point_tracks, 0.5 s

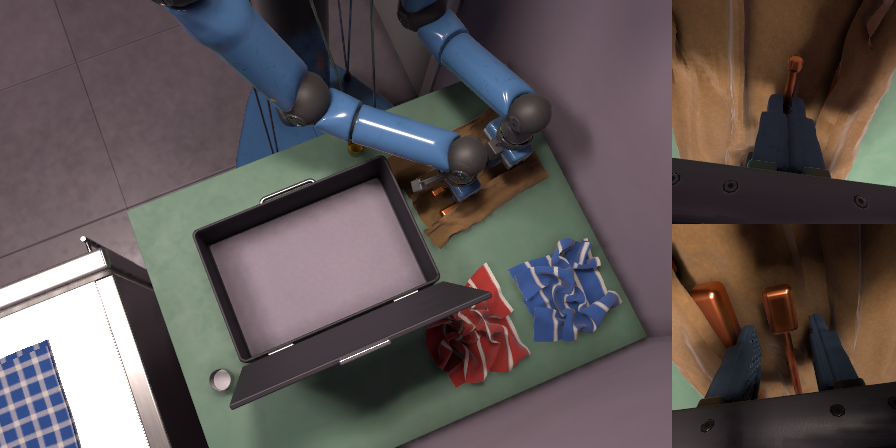R 254 -80 1379, 6 19 98, -50 -84 20, 42. L 341 -142 1361, -6 26 96, 50 84 -20, 5. Base. Camera 1339, 0 -22 -97
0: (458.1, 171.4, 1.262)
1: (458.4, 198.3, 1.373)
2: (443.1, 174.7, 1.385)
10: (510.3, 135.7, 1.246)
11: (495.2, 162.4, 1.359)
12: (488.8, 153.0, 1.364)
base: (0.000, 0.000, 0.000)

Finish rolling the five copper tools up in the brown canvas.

0: (456.4, 171.9, 1.269)
1: (457.0, 198.6, 1.380)
2: (441.7, 175.0, 1.393)
10: (511.3, 135.8, 1.244)
11: (495.4, 161.6, 1.357)
12: (490.3, 154.0, 1.361)
